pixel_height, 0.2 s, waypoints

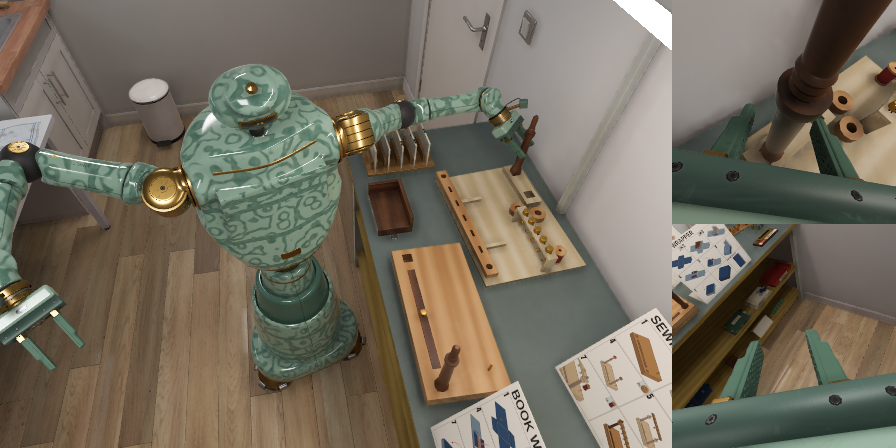R -542 780 325, 64 53 -56, -66 0 -75, 46. L 579 1029 1104, 64 60 -48, -60 0 -80, 59. Base. Camera 1173, -3 79 62, 100 4 0

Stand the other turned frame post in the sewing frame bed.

R064352393 L525148145500500500460 B500500500
